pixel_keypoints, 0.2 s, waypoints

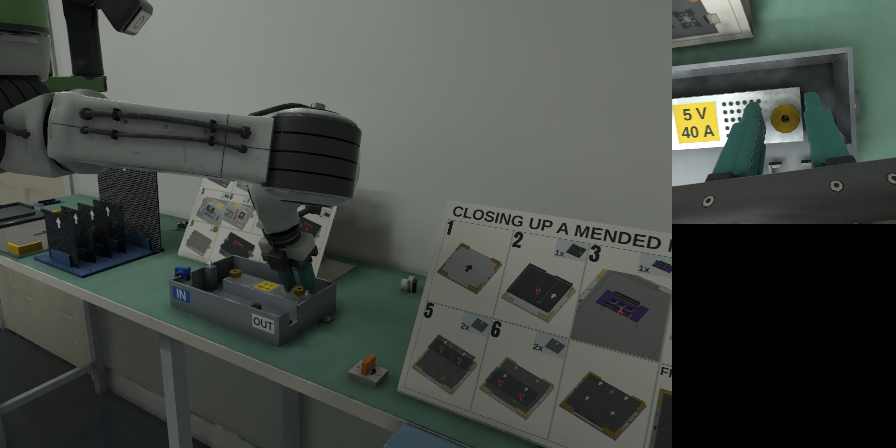R -71 120 980, 18 79 59, 88 14 -46, 36. Base. Camera 452, 1 -96 -29

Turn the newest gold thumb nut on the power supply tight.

R457513510449589492477592508 B500500500
